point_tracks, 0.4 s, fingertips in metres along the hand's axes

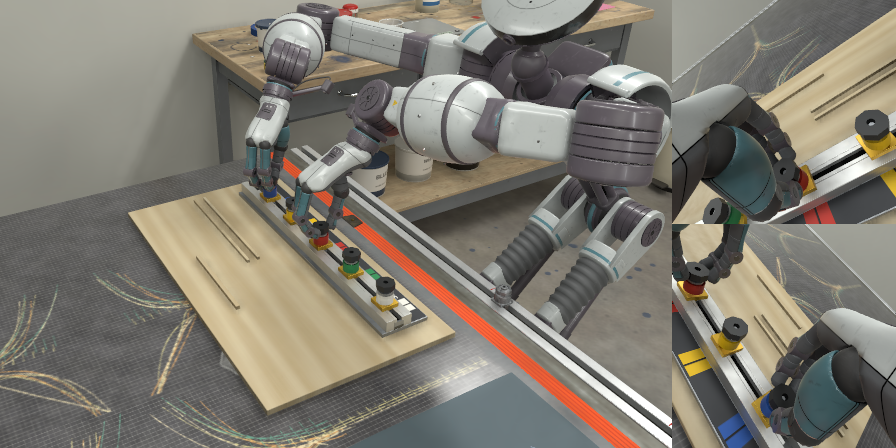R -143 -98 1550, -2 87 49, -47 42 -77, 22, tips 18 34 153, 34 78 155, 9 77 154. L -28 0 1389, -3 87 49, 85 -24 47, 23, tips 24 -36 153, 33 -79 154, 8 -78 154. Base. Camera 806, 1 -86 -52
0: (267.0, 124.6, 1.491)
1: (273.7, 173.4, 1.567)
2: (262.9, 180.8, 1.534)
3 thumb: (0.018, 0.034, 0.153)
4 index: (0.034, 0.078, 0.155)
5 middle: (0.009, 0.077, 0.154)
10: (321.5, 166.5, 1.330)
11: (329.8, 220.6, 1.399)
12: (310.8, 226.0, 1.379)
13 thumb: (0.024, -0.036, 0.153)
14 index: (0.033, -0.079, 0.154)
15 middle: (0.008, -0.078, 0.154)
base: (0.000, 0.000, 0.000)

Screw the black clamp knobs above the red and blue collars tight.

0: (268.1, 124.7, 1.488)
1: (274.3, 176.0, 1.554)
2: (262.0, 177.7, 1.544)
3 thumb: (0.026, 0.057, 0.146)
4 index: (0.032, 0.065, 0.151)
5 middle: (0.008, 0.066, 0.150)
10: (321.7, 166.7, 1.328)
11: (326.9, 223.0, 1.390)
12: (312.7, 222.8, 1.388)
13 thumb: (0.021, -0.057, 0.146)
14 index: (0.031, -0.067, 0.150)
15 middle: (0.009, -0.071, 0.151)
